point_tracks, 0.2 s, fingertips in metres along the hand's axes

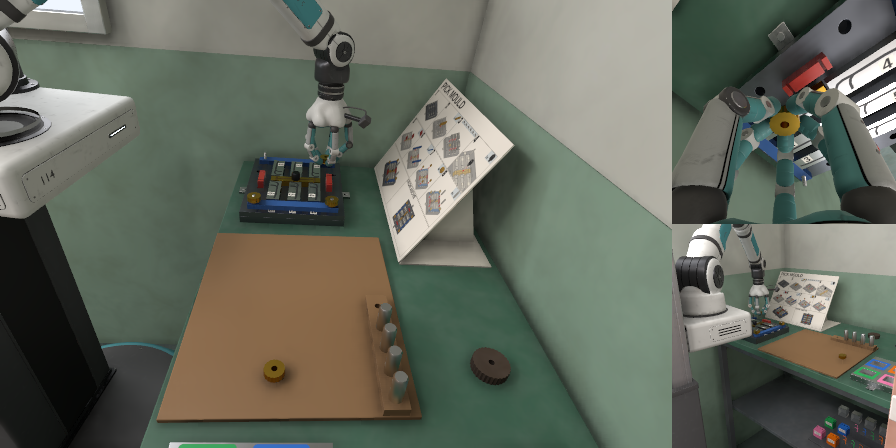R -24 -165 979, -8 83 55, -100 -6 -5, 23, tips 0 -19 145, 18 -8 146, 14 15 146, -10 17 146, -18 -4 146. Base. Camera 502, 8 -82 -56
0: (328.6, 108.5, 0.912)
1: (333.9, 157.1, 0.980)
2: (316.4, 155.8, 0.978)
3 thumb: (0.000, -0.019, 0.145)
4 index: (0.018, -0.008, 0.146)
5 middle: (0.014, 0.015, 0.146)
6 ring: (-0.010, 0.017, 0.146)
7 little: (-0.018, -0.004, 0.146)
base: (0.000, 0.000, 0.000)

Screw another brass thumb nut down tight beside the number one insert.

0: (331.4, 102.7, 0.954)
1: (333.5, 148.6, 1.025)
2: (322.8, 149.3, 1.017)
3 thumb: (0.000, -0.002, 0.135)
4 index: (-0.008, 0.001, 0.129)
5 middle: (-0.006, -0.004, 0.129)
6 ring: (0.005, -0.005, 0.129)
7 little: (0.008, 0.002, 0.129)
